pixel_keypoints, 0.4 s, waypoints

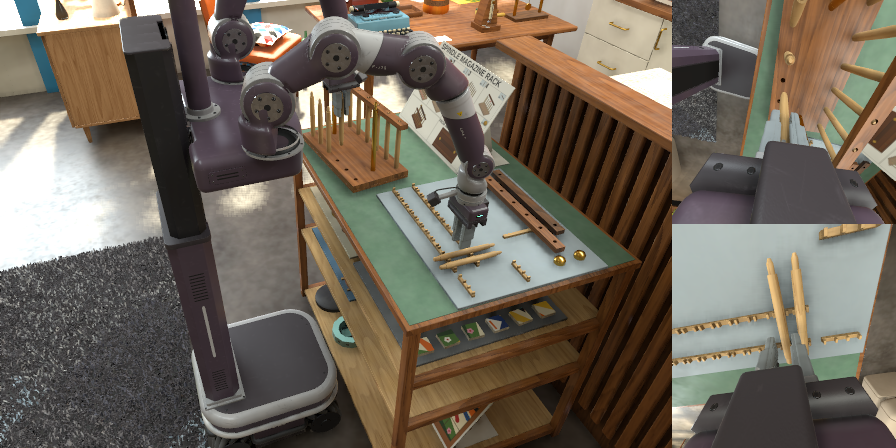R 306 38 1303, -1 78 62, 34 59 -74, 22. L 15 -329 1552, 1 78 62, 89 -29 35, 14. Base. Camera 908, -1 -79 -62

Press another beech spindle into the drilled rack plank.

R629475514618526513626542513 L501282516504339514498341517 B500500500
